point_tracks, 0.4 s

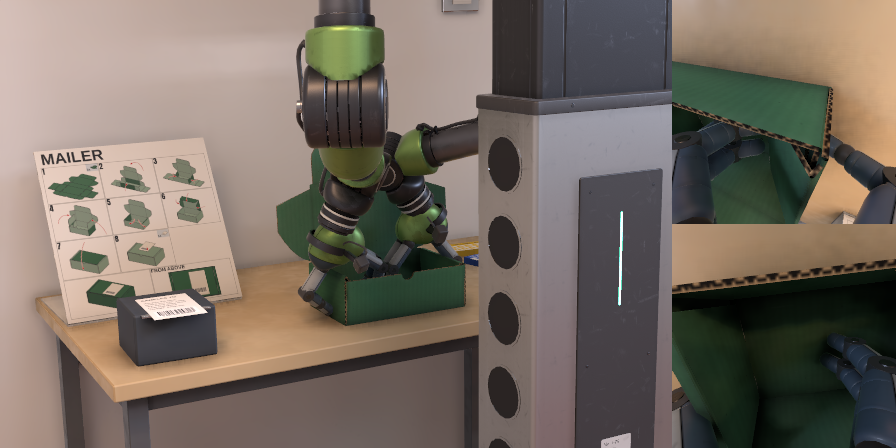R 140 115 1808, -2 98 17, -91 5 -41, 95, tips 0 -61 143, 12 54 146, -12 47 146. L 25 125 1737, 22 81 55, -87 42 -27, 49, tips 0 41 132, 12 -24 130, -12 -25 130. Base. Camera 492, -3 -98 -20
0: (421.1, 221.0, 1.787)
1: (448.6, 289.1, 1.831)
2: (388.2, 294.6, 1.785)
3: (0.000, -0.061, 0.143)
4: (0.012, 0.054, 0.146)
5: (-0.012, 0.047, 0.146)
10: (334.0, 240.9, 1.672)
11: (331.7, 310.0, 1.728)
12: (368.6, 291.4, 1.747)
13: (0.000, 0.041, 0.132)
14: (0.012, -0.024, 0.130)
15: (-0.012, -0.025, 0.130)
base: (0.000, 0.000, 0.000)

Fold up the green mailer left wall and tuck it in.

0: (419.5, 231.2, 1.786)
1: (444.5, 299.2, 1.826)
2: (392.1, 305.0, 1.786)
3: (0.000, -0.048, 0.146)
4: (0.012, 0.052, 0.148)
5: (-0.012, 0.045, 0.147)
10: (334.8, 238.5, 1.675)
11: (344.5, 301.4, 1.738)
12: (357.7, 294.8, 1.744)
13: (0.000, 0.014, 0.121)
14: (0.012, -0.011, 0.126)
15: (-0.012, -0.008, 0.125)
